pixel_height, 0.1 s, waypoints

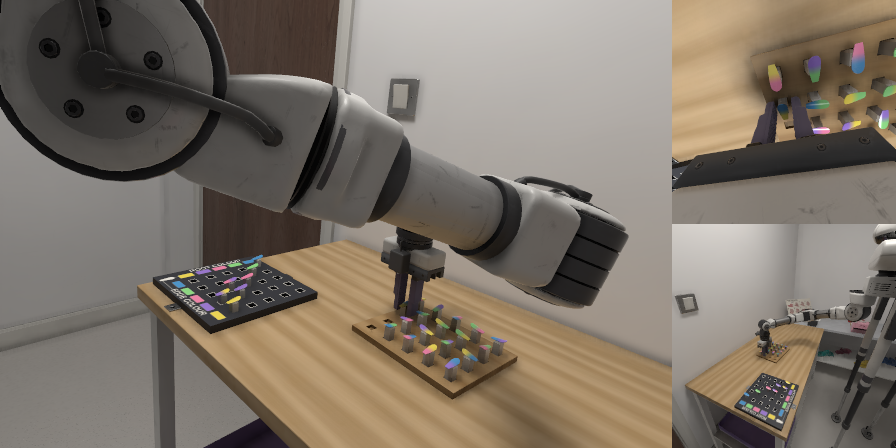R 162 350 722, 1 100 0, 63 -1 -78, 22. Base. Camera 382, 2 27 96, 100 -9 0

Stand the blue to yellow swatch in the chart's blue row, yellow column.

R404305031500500500487 B500500500
